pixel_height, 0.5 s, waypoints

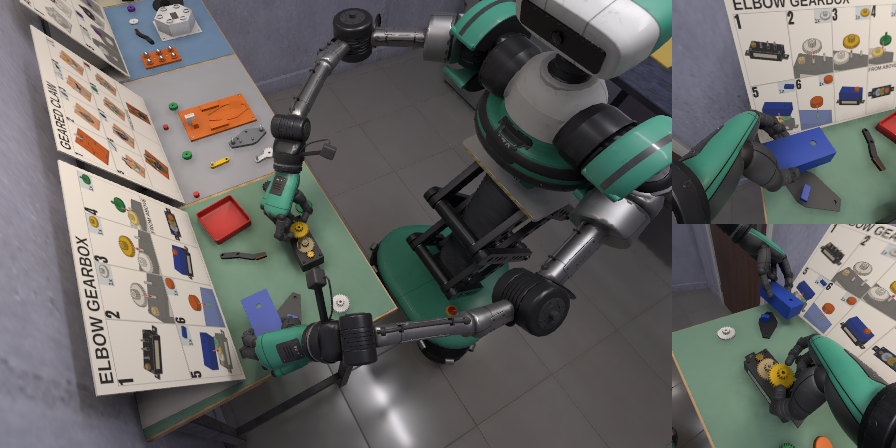R -50 734 440, 31 93 -20, -54 0 -84, 20, tips 17 22 107, 17 70 108, 6 45 64, -9 41 58, -21 41 52. L -92 713 213, -26 83 49, 88 0 47, 47, tips 15 -16 124, 23 -78 126, 6 -78 125, -10 -43 55, -22 -42 51. Base. Camera 795, 4 85 53, 100 -5 0

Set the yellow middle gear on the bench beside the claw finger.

R272254059500516500485t500506498i501492497m500500500r499501499l500500500 L268328082500500500485t505454482i498524494m500523492r500500500l501500500 B500500500
